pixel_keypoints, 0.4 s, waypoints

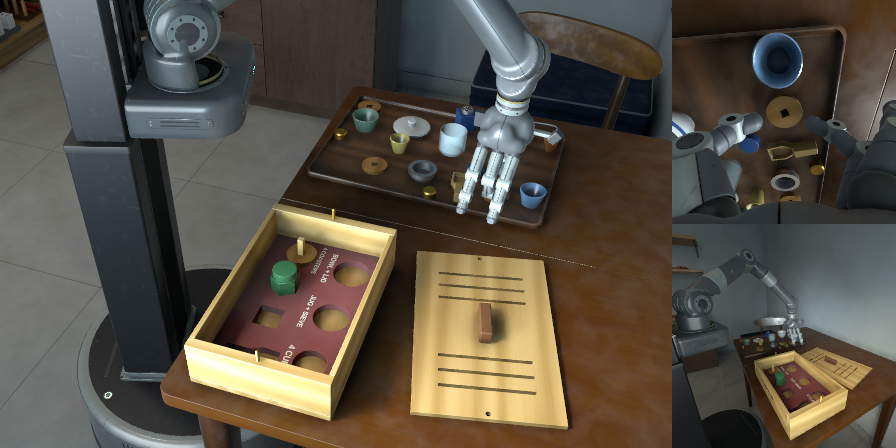R 324 -82 1503, -1 76 65, -47 57 -68, 55, tips 0 -40 164, 30 124 157, 0 38 165, -30 125 157. Base. Camera 936, 1 -77 -64

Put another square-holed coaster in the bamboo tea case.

R666376509664434510651466507t500500500i500500500m500501501r500500500 B500500500
